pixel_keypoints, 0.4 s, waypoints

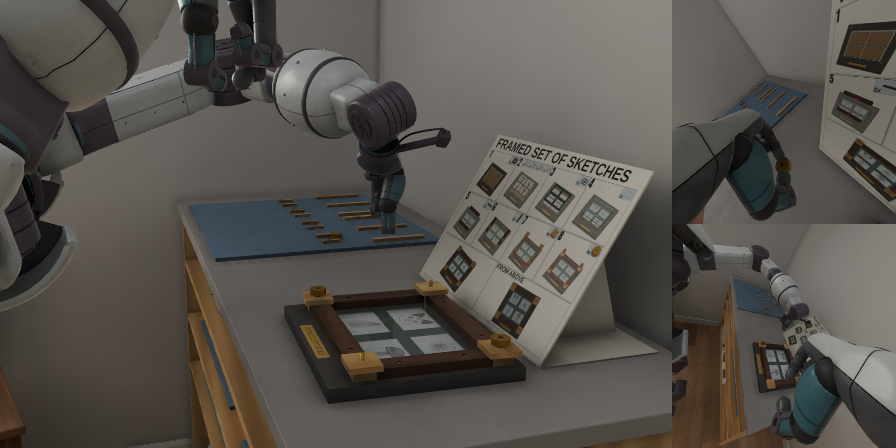R -95 -121 672, -1 97 24, 38 -22 90, 16, tips 24 32 133, 26 84 135, 8 55 93. L 90 14 1300, -1 97 26, 1 26 -97, 10, tips 24 -36 133, 26 -76 135, 9 -56 79. Base. Camera 427, 0 -97 -24

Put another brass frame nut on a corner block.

R392118499384304497407301503t500500500m500500500 L585433422586542428579538419t501495498i501507497m500500501 B500500500
